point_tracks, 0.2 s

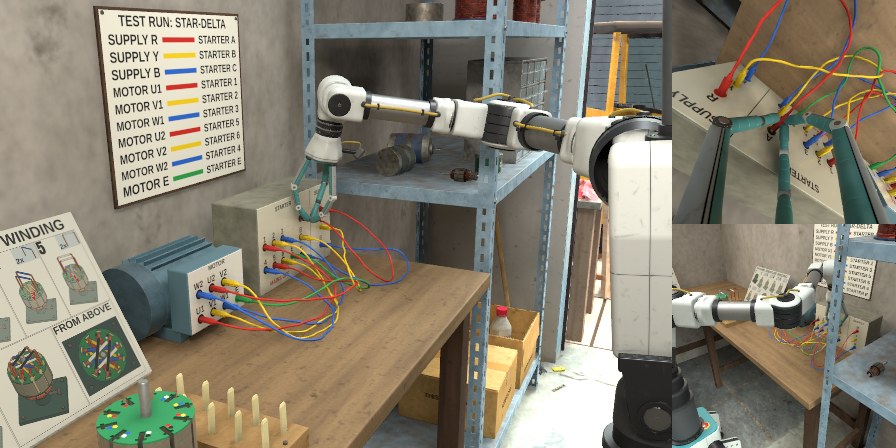R -58 -15 1518, -20 91 36, -29 30 -91, 7, tips 0 -14 199, 7 4 197, -6 4 197. Base. Camera 533, -1 -96 -27
0: (319.9, 168.1, 1.474)
1: (311.9, 215.0, 1.530)
2: (308.2, 218.3, 1.505)
3: (0.000, -0.014, 0.199)
4: (0.007, 0.004, 0.197)
5: (-0.006, 0.004, 0.197)
base: (0.000, 0.000, 0.000)

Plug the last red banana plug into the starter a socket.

0: (322.4, 169.8, 1.473)
1: (312.3, 215.6, 1.531)
2: (308.2, 219.2, 1.505)
3: (0.000, -0.015, 0.199)
4: (0.008, 0.004, 0.197)
5: (-0.008, 0.005, 0.197)
base: (0.000, 0.000, 0.001)
